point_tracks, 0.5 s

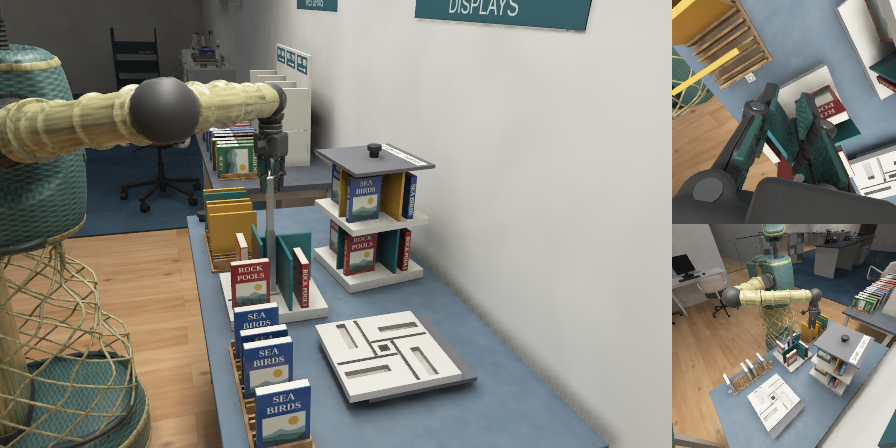R -177 -108 1419, -3 92 39, 88 20 -42, 21. Base. Camera 725, 4 -92 -39
0: (269.9, 140.9, 1.373)
1: (264.8, 182.5, 1.428)
2: (277.1, 185.0, 1.411)
base: (0.000, 0.000, 0.000)

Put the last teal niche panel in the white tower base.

0: (239.6, 139.9, 1.475)
1: (237.6, 177.9, 1.537)
2: (244.6, 181.6, 1.508)
